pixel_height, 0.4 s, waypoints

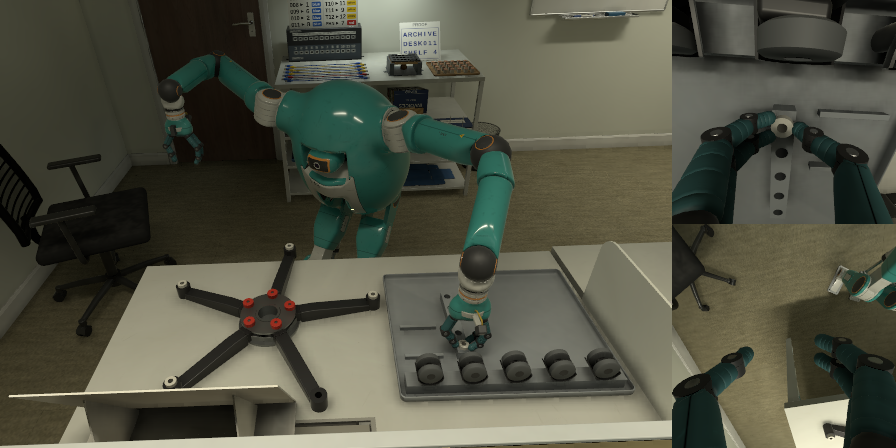R -537 680 1416, 0 100 -1, 99 0 -14, 67, tips 0 -43 145, 12 41 147, -12 42 147. L 268 830 715, -1 100 0, -100 -1 -2, 17, tips 0 17 145, 12 -17 146, -12 -16 146. Base. Camera 872, -2 56 83, 100 3 0

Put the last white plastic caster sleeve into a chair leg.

R185157193500500500501t500500500i500501500m500500500 L463337056500500500485t500489496i500511497m500508498 B500500500
